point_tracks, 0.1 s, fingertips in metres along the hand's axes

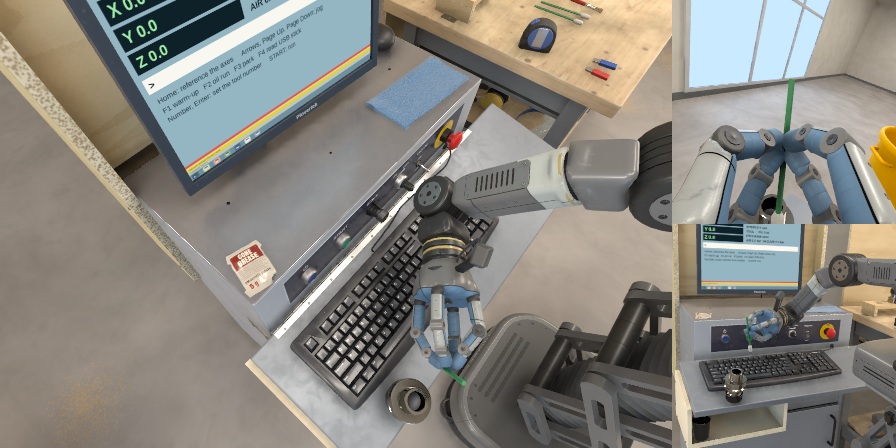R 137 167 471, -11 87 -48, -86 16 48, 6, tips 0 -9 121, 8 0 120, 0 10 121, -8 0 121. Camera 1498, -1 -50 -86
0: (443.6, 268.6, 0.529)
1: (457.2, 359.3, 0.465)
2: (436.3, 359.1, 0.477)
3 thumb: (0.000, -0.009, 0.121)
4 index: (0.008, 0.000, 0.120)
5 middle: (0.000, 0.010, 0.121)
6 ring: (-0.008, 0.000, 0.121)

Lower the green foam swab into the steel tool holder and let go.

0: (444.5, 286.1, 0.539)
1: (460.9, 375.2, 0.468)
2: (442.4, 375.4, 0.476)
4 index: (0.007, 0.000, 0.120)
5 middle: (0.000, 0.007, 0.120)
6 ring: (-0.006, 0.000, 0.120)
